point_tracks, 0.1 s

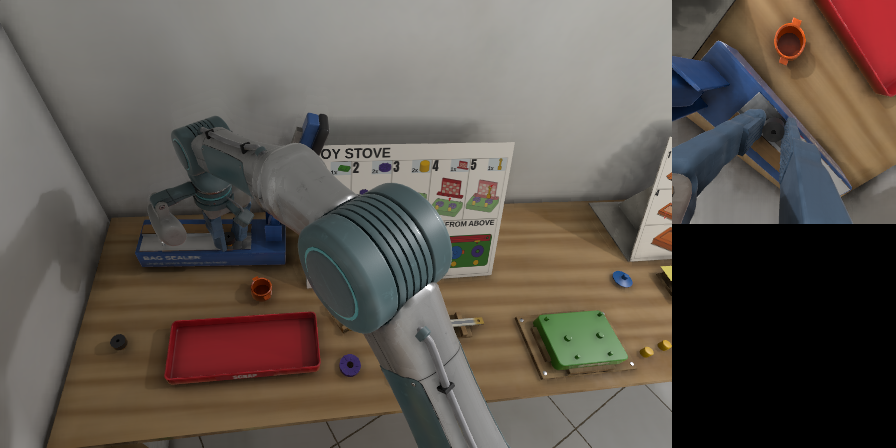R -227 34 806, -10 62 78, -79 42 -44, 24. Base. Camera 752, 9 -62 -78
0: (214.5, 200.4, 0.713)
1: (232.1, 235.3, 0.816)
2: (212.0, 245.0, 0.796)
base: (0.000, 0.000, 0.000)

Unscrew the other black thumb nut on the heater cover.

0: (216.4, 201.8, 0.711)
1: (229.4, 235.1, 0.815)
2: (219.3, 248.1, 0.793)
